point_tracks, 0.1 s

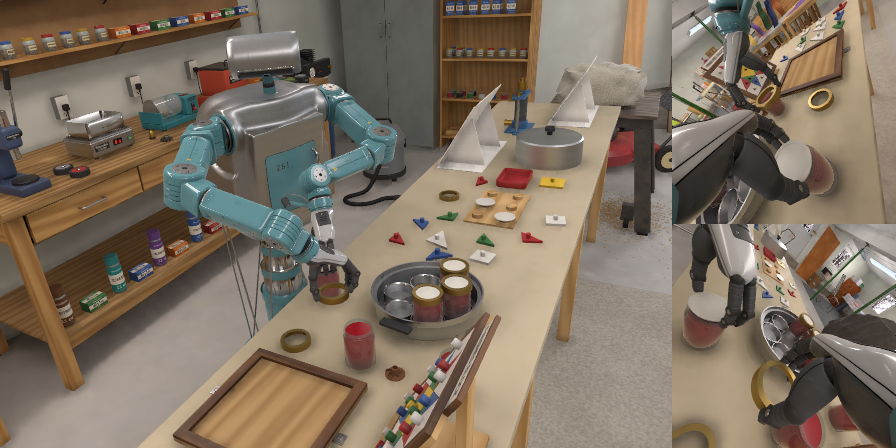R -6 155 1245, 8 89 44, 91 -25 34, 65, tips 15 6 124, 24 87 125, 6 86 125. L -28 101 1408, 8 89 44, -27 -41 87, 63, tips 16 -8 124, 24 -86 125, 6 -85 125. Base. Camera 818, -8 -89 -44
0: (327.6, 244.4, 1.193)
1: (315.4, 295.2, 1.231)
2: (348.8, 284.3, 1.260)
3: (0.015, 0.006, 0.124)
4: (0.024, 0.087, 0.125)
5: (0.006, 0.086, 0.125)
10: (320.2, 220.4, 1.355)
11: (320.6, 254.2, 1.444)
12: (328.5, 269.0, 1.372)
13: (0.016, -0.008, 0.124)
14: (0.024, -0.086, 0.125)
15: (0.006, -0.085, 0.125)
base: (0.000, 0.000, 0.000)

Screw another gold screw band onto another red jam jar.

0: (327.6, 244.4, 1.193)
1: (318.3, 294.3, 1.234)
2: (346.0, 285.3, 1.258)
3: (0.018, 0.041, 0.119)
4: (0.022, 0.067, 0.124)
5: (0.006, 0.070, 0.122)
10: (320.3, 222.2, 1.357)
11: (320.9, 256.0, 1.445)
12: (328.5, 270.4, 1.375)
13: (0.016, -0.009, 0.124)
14: (0.024, -0.085, 0.125)
15: (0.006, -0.084, 0.125)
